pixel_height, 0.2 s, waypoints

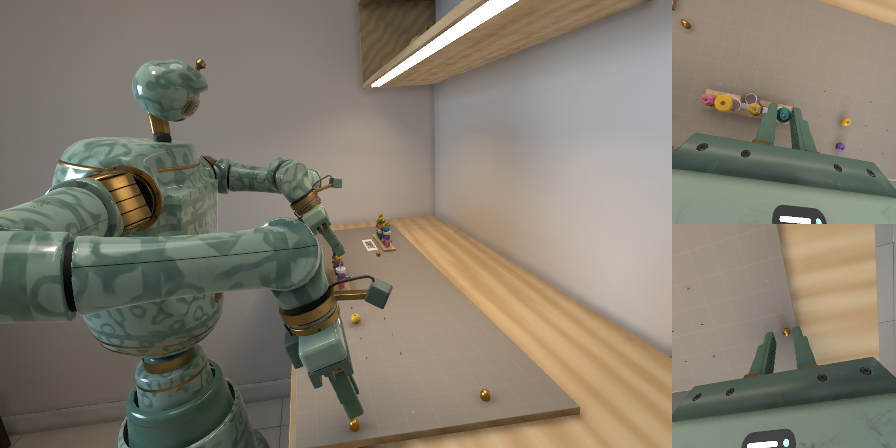R -7 330 384, 28 96 3, 10 0 -99, 25. L -15 269 802, 48 88 5, 9 0 -100, 19. Base. Camera 391, -2 25 97, 100 8 0

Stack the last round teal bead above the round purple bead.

R351399055 L338249118500500500494 B500500500
